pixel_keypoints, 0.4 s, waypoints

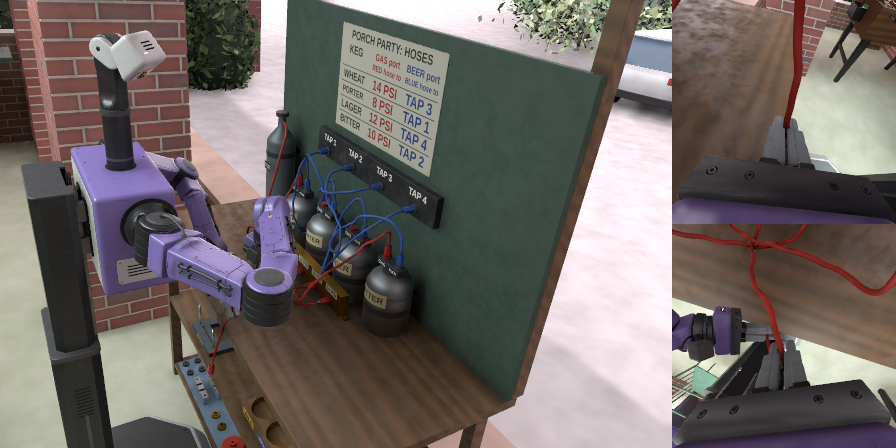R -204 140 1446, -25 80 55, 78 50 -38, 9. L -283 246 1526, 37 86 -36, -86 17 -48, 7. Base. Camera 984, 8 -89 -45

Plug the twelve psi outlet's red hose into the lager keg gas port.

R429525500418575499424582501 L384574500393633501400630499 B500500500
